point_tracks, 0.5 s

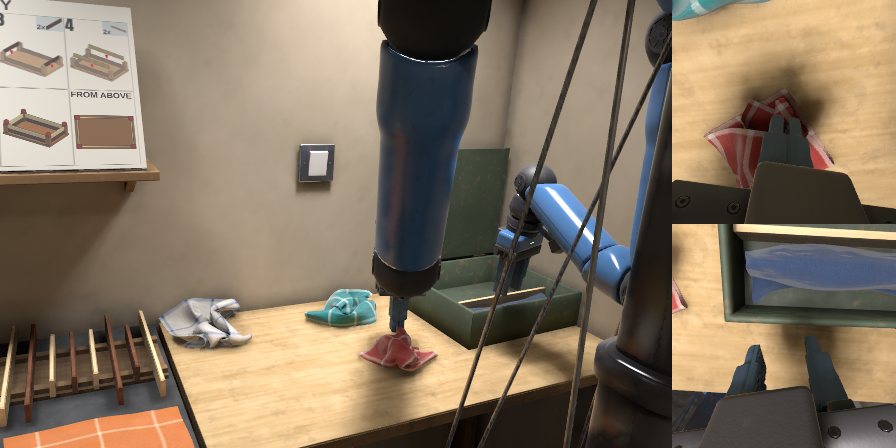R 353 126 1167, -12 92 38, 76 -17 63, 39. L 126 209 1179, -6 96 26, 99 2 13, 3. Base. Camera 549, 5 -96 -26
0: (521.3, 231.2, 1.121)
1: (498.7, 287.8, 1.148)
2: (514.8, 281.1, 1.186)
10: (401.0, 269.2, 1.148)
11: (401.3, 323.6, 1.181)
12: (390.4, 323.6, 1.178)
base: (0.000, 0.000, 0.000)

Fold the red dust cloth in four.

0: (521.2, 231.2, 1.121)
1: (498.6, 287.8, 1.148)
2: (514.8, 281.1, 1.186)
10: (399.8, 256.1, 1.122)
11: (399.9, 309.8, 1.165)
12: (389.1, 309.5, 1.163)
